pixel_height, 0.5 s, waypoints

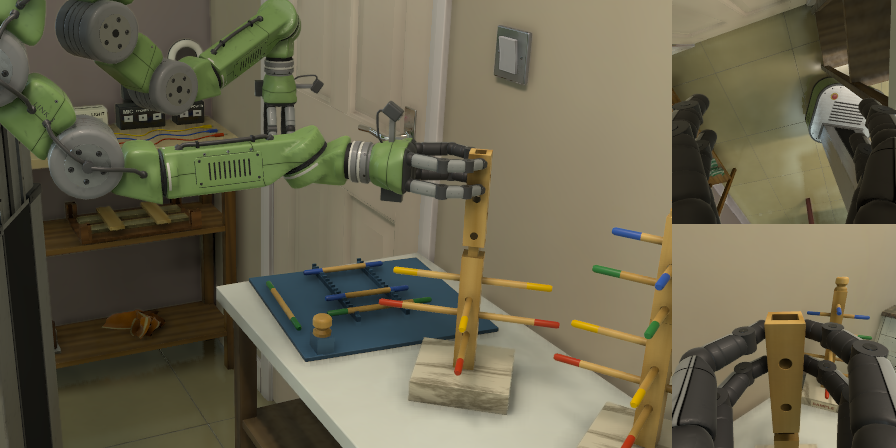R 207 380 1238, 97 -1 -24, -24 -2 -97, 23, tips 19 -18 146, 18 21 146, -18 21 146, -18 -19 145. L -104 524 1869, 0 100 0, 14 0 -99, 126, tips 18 74 147, 18 -74 147, -18 -74 147, -18 74 147. Base. Camera 712, 1 35 94, 100 -3 0

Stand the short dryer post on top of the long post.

R474190305501500504485t500531483i500454471m500455471r500543473 L279144188500500500500 B500500500
